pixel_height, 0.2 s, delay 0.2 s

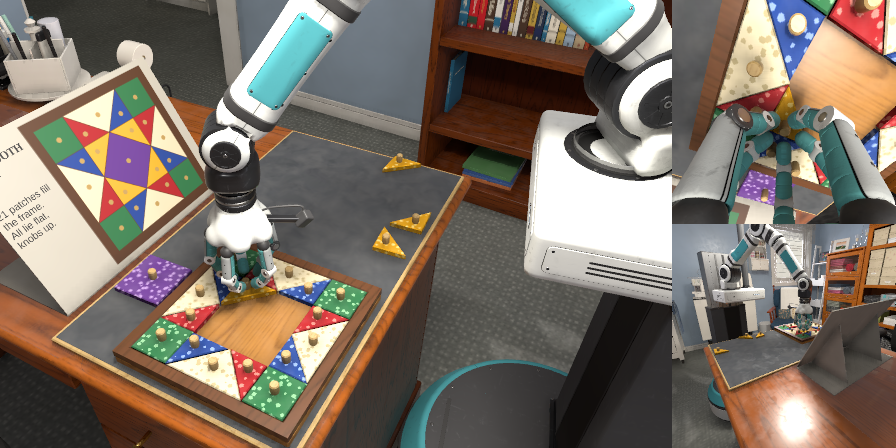R -143 636 653, 0 100 0, -81 0 -59, 26, tips 0 -21 146, 19 -6 146, 12 17 146, -12 17 147, -20 -7 146. Base. Camera 704, 0 63 78, 100 -1 0

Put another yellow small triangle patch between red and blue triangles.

R286247091500483499502t500499500i501500500m501501500r499501500l499500500 B500500500
